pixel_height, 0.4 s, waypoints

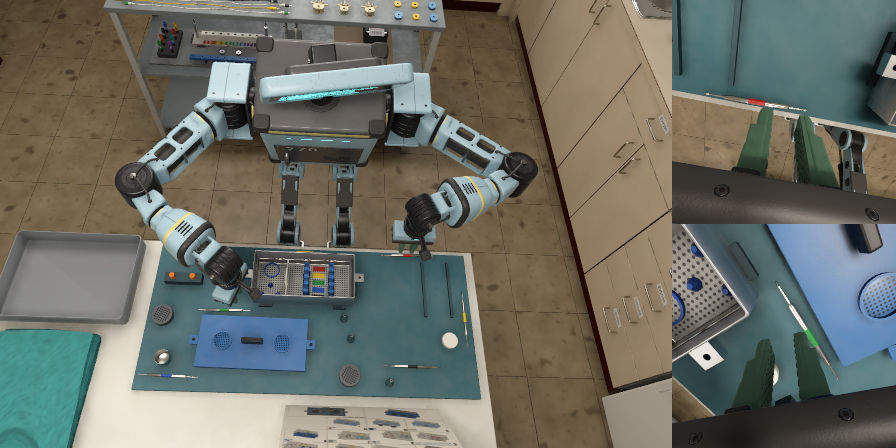R -212 1254 453, 0 100 0, -33 0 -94, 19. L 268 1194 582, -1 100 0, -100 -1 3, 21. Base. Camera 1358, 5 88 48, 100 -5 0

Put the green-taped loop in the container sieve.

R218304071500460500500 L406247164 B500500500
